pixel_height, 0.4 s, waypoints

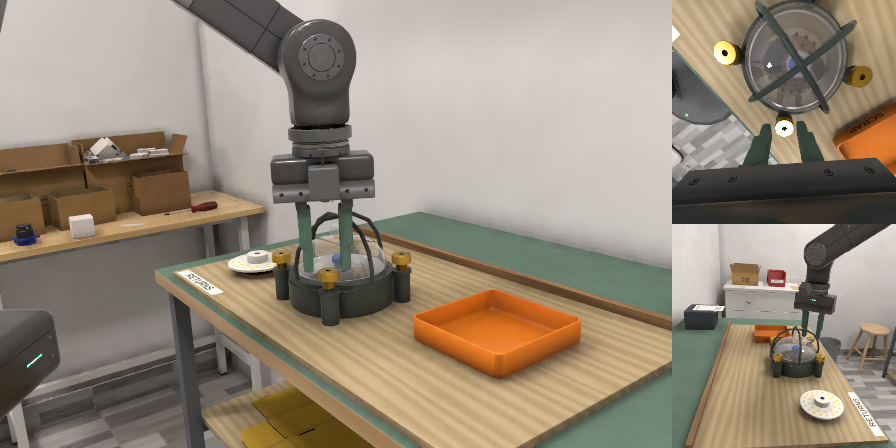R -21 210 678, 0 100 0, 100 0 7, 31. Camera 298, -1 24 97, 100 5 0

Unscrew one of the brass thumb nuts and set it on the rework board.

R326253094500609500500
